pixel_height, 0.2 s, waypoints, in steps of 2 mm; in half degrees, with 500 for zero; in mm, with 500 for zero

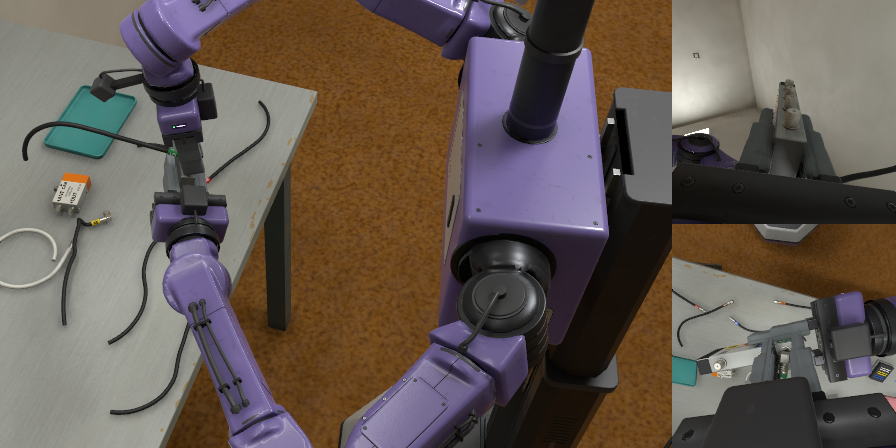R -159 895 828, 9 100 0, 17 -2 -98, 17. L -179 940 856, -20 0 98, -95 -26 -19, 24. Camera 2049, 3 78 63, 100 -4 0

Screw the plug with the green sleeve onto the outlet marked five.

R191157577500500500500 L181164555500500500476
